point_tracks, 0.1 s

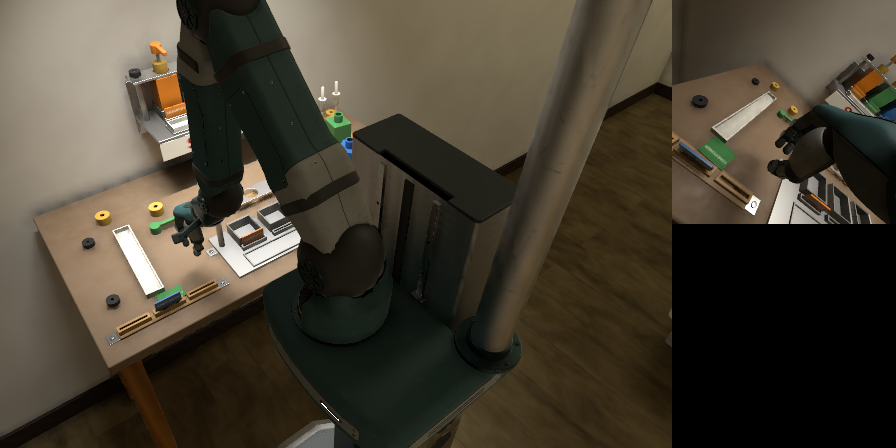R -300 45 1086, -9 73 67, -63 -57 53, 21, tips 15 29 124, 21 65 125, 4 65 125. Base. Camera 1720, 2 -74 -67
0: (185.7, 200.6, 1.005)
1: (196.3, 250.1, 1.075)
2: (187.0, 238.6, 1.097)
3: (0.015, 0.029, 0.124)
4: (0.021, 0.065, 0.125)
5: (0.004, 0.065, 0.125)
base: (0.000, 0.000, 0.000)

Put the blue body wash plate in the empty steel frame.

0: (173.8, 220.1, 0.995)
1: (180.6, 271.3, 1.058)
2: (171.7, 259.2, 1.081)
5: (0.004, 0.066, 0.125)
